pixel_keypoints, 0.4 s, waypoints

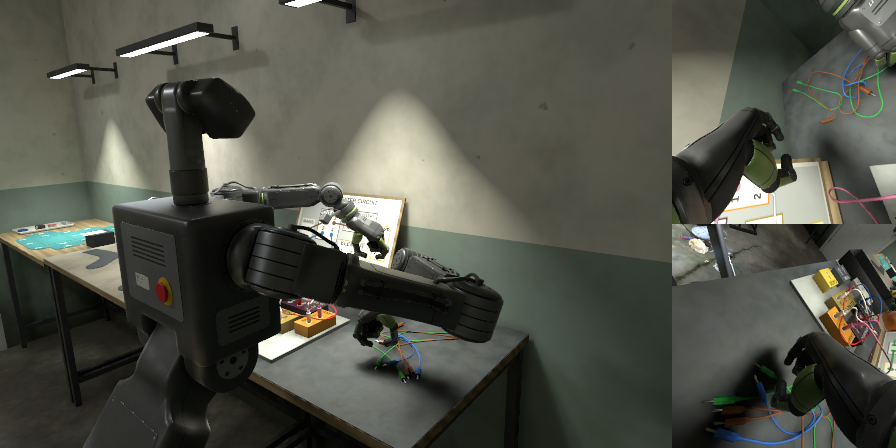R 104 297 1084, 19 97 16, -92 12 36, 14, tips 17 26 107, 17 67 108, 6 43 74, -10 40 66, -22 39 59. L 104 102 1309, 13 89 43, -92 -5 38, 12, tips 17 -28 106, 18 -67 108, 6 -43 74, -10 -40 66, -22 -39 60. Base. Camera 564, -4 -98 -21

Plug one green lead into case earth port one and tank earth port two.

R534631506547701506537700504t500501500i501500500m500500500r500500501l501500500 L530496500528550501541551499t500500500i500499499m500500500r500500500l500500500 B500500500
